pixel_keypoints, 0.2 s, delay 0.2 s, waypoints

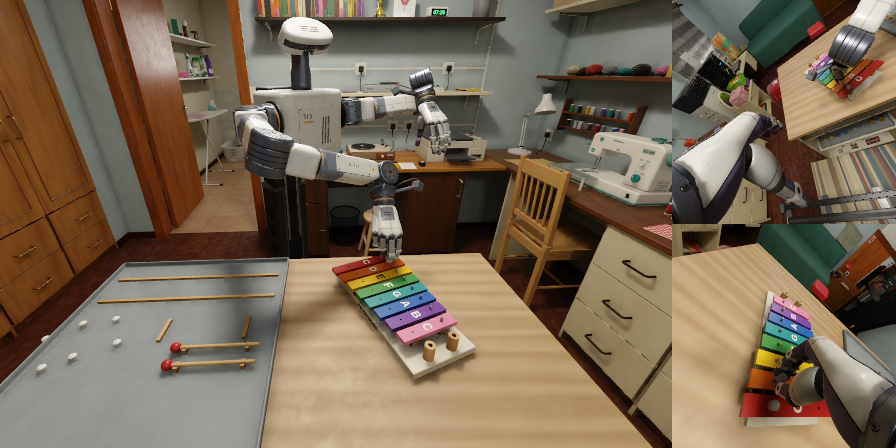R 150 86 833, 1 89 45, 7 45 -89, 5, tips 15 37 124, 24 56 126, 6 57 125, -10 43 56, -22 42 51. L 302 -259 1005, 1 89 45, -26 -43 86, 96, tips 15 12 123, 21 -106 124, 4 -106 125, -13 -107 122, -28 -104 102. Base. Camera 533, -1 -89 -45

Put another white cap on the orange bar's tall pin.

R555492506552547501553553510t501510496i499495498m500496498r500500500l501499501 L593326500 B500500500
